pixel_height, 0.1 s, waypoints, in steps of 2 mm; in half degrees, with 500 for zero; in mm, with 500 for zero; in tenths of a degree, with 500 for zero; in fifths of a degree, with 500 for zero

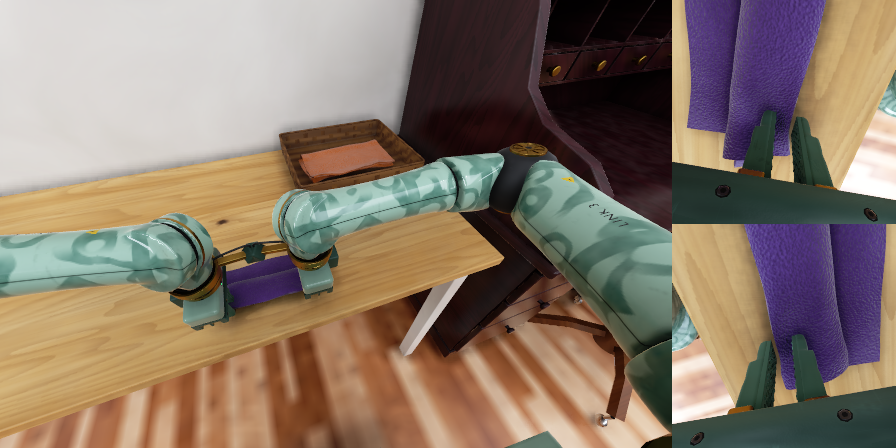R -48 430 253, -6 99 14, -30 -15 94, 16. L -204 431 205, -4 99 15, 30 15 -94, 16. Base. Head -14 46. Camera 1238, 0 72 70, 100 0 0

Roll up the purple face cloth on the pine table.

R311279409499500500500 L225302409499500500502 B500500500 E501500
